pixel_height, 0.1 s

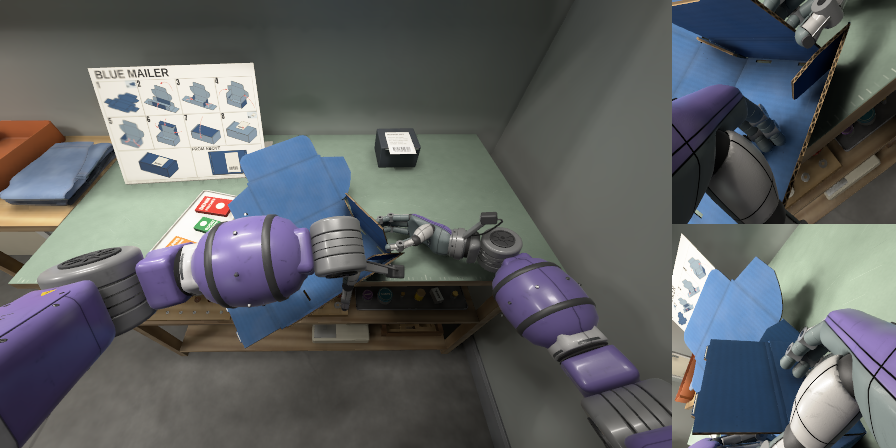R 103 445 344, -97 3 -23, -21 31 93, 74, tips 15 2 124, 21 92 125, 5 91 125, -9 92 120. L 22 492 251, -3 98 -22, -10 -22 -97, 81, tips 16 2 124, 19 -93 125, 3 -95 124, -12 -90 122. Base. Head 0 50. Camera 518, 0 77 64, 100 0 0

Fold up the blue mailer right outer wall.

R379239063507497493501t500499500i500500500m499500500r495501502 L346285020497501500498t500496501i501500501m501500501r500500500 B500500500
